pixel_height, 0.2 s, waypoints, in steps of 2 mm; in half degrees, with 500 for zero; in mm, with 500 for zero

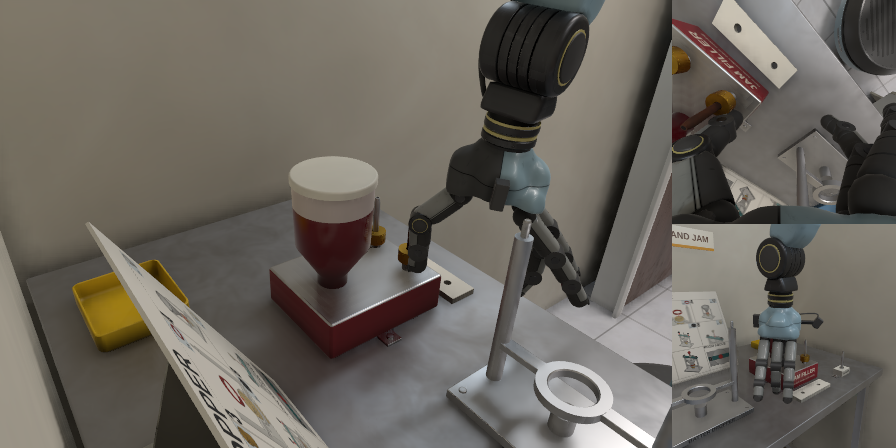R 179 387 561, -8 100 1, 97 9 -23, 108, tips 0 -69 175, 30 124 157, 0 62 178, -30 125 156. Camera 1268, 1 50 87, 100 -1 0

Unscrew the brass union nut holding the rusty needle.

R474257440500502500495t500506501i500499501m500500500r500500500
